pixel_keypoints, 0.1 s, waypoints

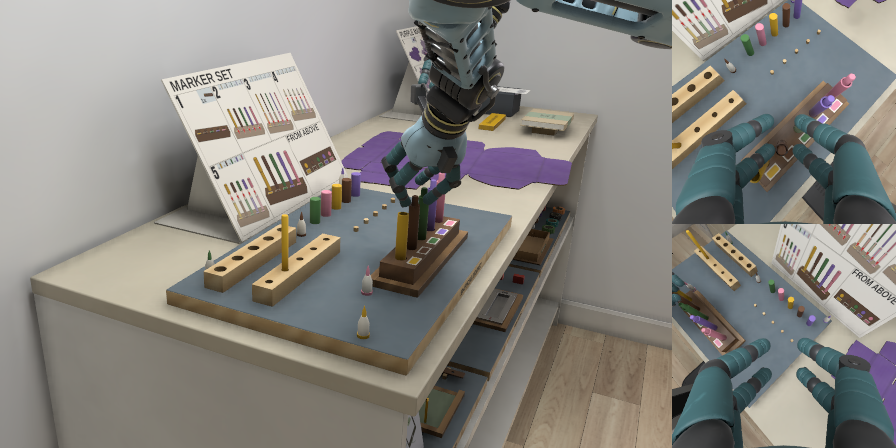R 183 -247 1194, -53 83 14, -32 -36 88, 27, tips 19 -22 131, 19 22 131, -19 22 131, -19 -22 131. L 114 -52 965, -19 58 79, 95 -10 30, 20, tips 19 18 131, 19 -18 131, -19 -18 131, -19 18 131. Base. Camera 456, 3 -93 -37

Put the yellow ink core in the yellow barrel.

R637209500605299500594291500t500500500i500500500m500500500r500500500 L598342490587428492559431490t500500500i500500500m500500500r500500500 B500499500
